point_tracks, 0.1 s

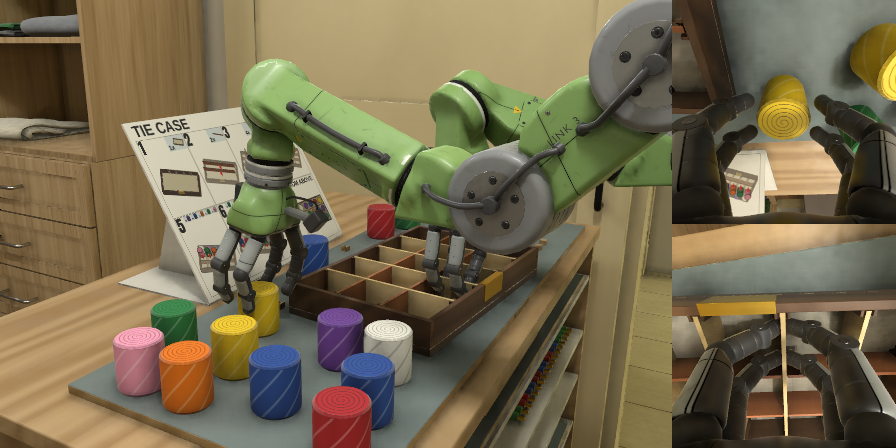R 167 87 924, -1 96 26, -60 20 -78, 0, tips 19 -7 145, 18 6 146, -18 6 146, -18 -7 145. L -102 86 856, -12 92 36, -59 22 -78, 57, tips 18 36 146, 18 -36 147, -18 -36 147, -18 36 147. Base. Camera 386, 0 -96 -27
0: (457.9, 202.4, 0.892)
1: (455.9, 282.6, 0.932)
2: (449.4, 286.5, 0.916)
3: (0.019, -0.007, 0.145)
4: (0.018, 0.006, 0.146)
5: (-0.018, 0.006, 0.146)
6: (-0.018, -0.007, 0.145)
10: (265.1, 202.9, 0.813)
11: (236.8, 297.3, 0.826)
12: (276.6, 279.7, 0.886)
13: (0.018, 0.036, 0.146)
14: (0.018, -0.036, 0.147)
15: (-0.018, -0.036, 0.147)
16: (-0.018, 0.036, 0.147)
base: (0.000, 0.000, 0.000)

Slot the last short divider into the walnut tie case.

0: (458.1, 202.4, 0.892)
1: (456.1, 282.6, 0.932)
2: (449.6, 286.5, 0.916)
3: (0.019, 0.007, 0.138)
4: (0.018, -0.015, 0.135)
5: (-0.018, -0.015, 0.135)
6: (-0.018, 0.014, 0.134)
10: (265.1, 202.9, 0.813)
11: (238.5, 296.6, 0.829)
12: (275.1, 280.4, 0.883)
13: (0.018, 0.031, 0.146)
14: (0.018, -0.031, 0.147)
15: (-0.018, -0.031, 0.147)
16: (-0.018, 0.031, 0.147)
